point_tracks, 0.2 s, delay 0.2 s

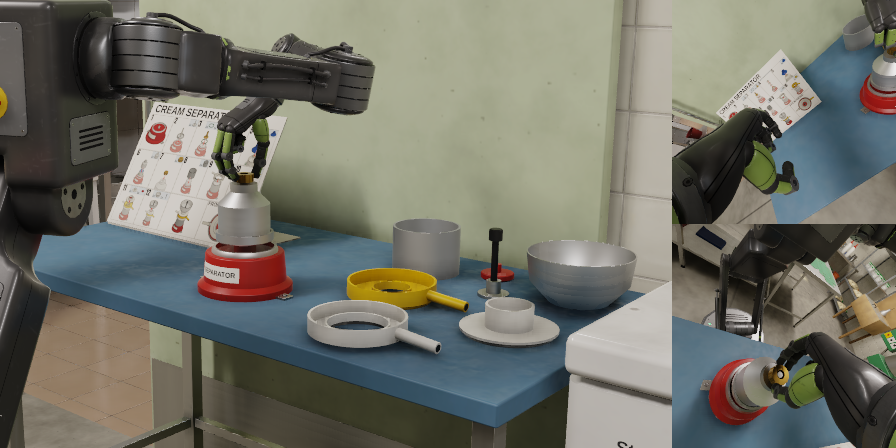R -161 -91 1806, -1 97 22, -86 11 -49, 27, tips 14 25 124, 24 68 125, 6 68 125, -10 40 64, -21 39 58. L -470 -224 1914, -1 98 21, -72 14 -68, 25, tips 16 -19 106, 17 -74 107, 7 -43 74, -10 -40 66, -21 -40 59. Base. Camera 524, 1 -98 -22
0: (242.1, 102.0, 1.779)
1: (255.3, 169.7, 1.818)
2: (230.7, 171.9, 1.794)
3: (0.014, 0.025, 0.124)
4: (0.024, 0.068, 0.125)
5: (0.006, 0.068, 0.125)
6: (-0.010, 0.040, 0.064)
7: (-0.021, 0.039, 0.058)
10: (78.2, 36.2, 1.889)
11: (70.2, 102.7, 1.899)
12: (91.7, 101.3, 1.929)
13: (0.016, -0.019, 0.106)
14: (0.017, -0.074, 0.107)
15: (0.007, -0.043, 0.074)
16: (-0.010, -0.040, 0.066)
17: (-0.021, -0.040, 0.059)
base: (0.000, 0.000, 0.000)

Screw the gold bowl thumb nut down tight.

0: (243.1, 102.3, 1.778)
1: (252.5, 171.5, 1.800)
2: (235.9, 170.4, 1.810)
3: (0.017, 0.038, 0.122)
4: (0.023, 0.062, 0.124)
5: (0.006, 0.061, 0.123)
6: (-0.010, 0.040, 0.060)
7: (-0.020, 0.041, 0.055)
10: (78.4, 36.2, 1.889)
11: (70.3, 102.7, 1.898)
12: (91.9, 101.3, 1.929)
